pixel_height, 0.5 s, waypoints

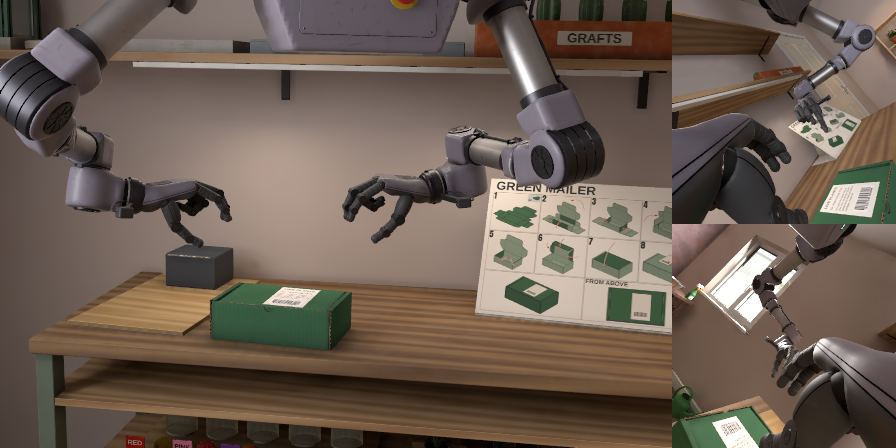R 57 285 1585, -63 76 -13, -72 -64 -25, 52, tips 15 13 124, 23 80 126, 5 80 126, -11 40 66, -27 37 59. L -220 287 1545, 60 75 30, -67 67 -33, 51, tips 15 -14 124, 24 -80 126, 5 -80 125, -11 -40 66, -27 -38 59. Base. Camera 495, 0 18 98, 100 -2 0

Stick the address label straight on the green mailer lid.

R363224210500500500501t501500500i500500500m500500500r500500500l500500500 L208225211500500499501t500500500i500500500m500499500r500500500l500500500 B500500500
